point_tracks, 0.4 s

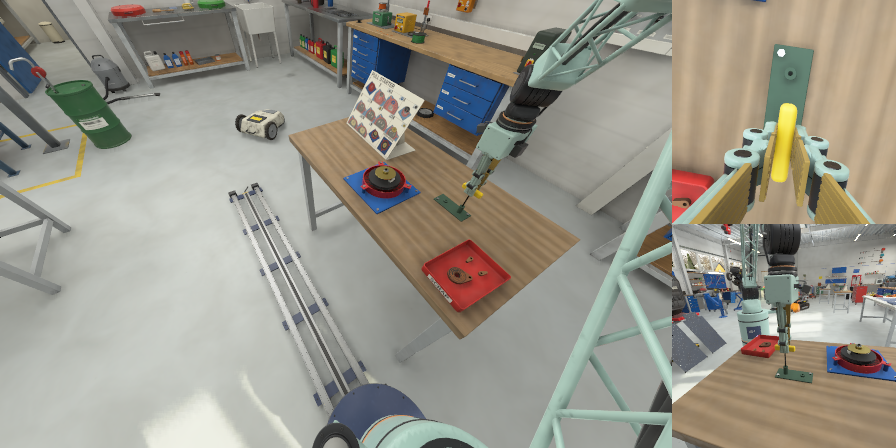R 504 -131 822, 1 63 78, 85 -41 32, 16. Base. Camera 696, 0 -62 -78
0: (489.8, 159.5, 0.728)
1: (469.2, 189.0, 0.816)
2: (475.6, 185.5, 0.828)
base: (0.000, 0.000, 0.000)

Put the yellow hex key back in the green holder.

0: (488.7, 161.5, 0.734)
1: (469.7, 189.8, 0.824)
2: (473.3, 187.8, 0.831)
